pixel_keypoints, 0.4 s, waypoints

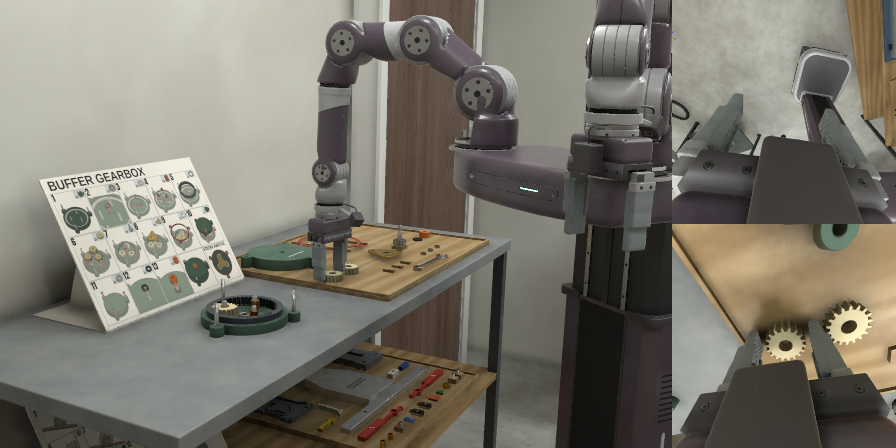R -14 105 1750, -1 98 20, 64 -15 76, 58. L 340 10 1007, -1 98 20, -42 -19 89, 94. Base. Camera 483, 1 -98 -20

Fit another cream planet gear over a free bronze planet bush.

R493490500484573505501565496 L772370500734498500798525500 B500500500
